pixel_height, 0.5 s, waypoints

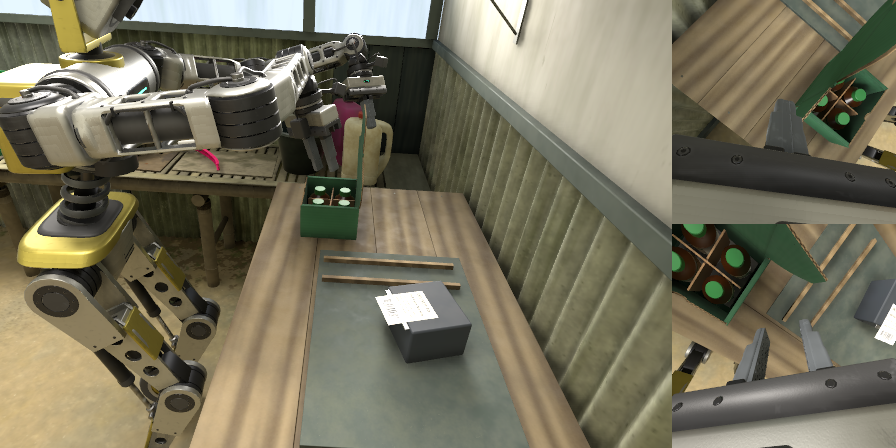R -4 359 830, 32 95 -5, 72 -27 -64, 35. L 112 351 1098, 25 81 -53, -90 -1 -44, 0. Base. Camera 581, 3 52 85, 100 -5 0

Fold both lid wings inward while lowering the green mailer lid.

R354158253524437521497 L370123230500499500500 B500500500
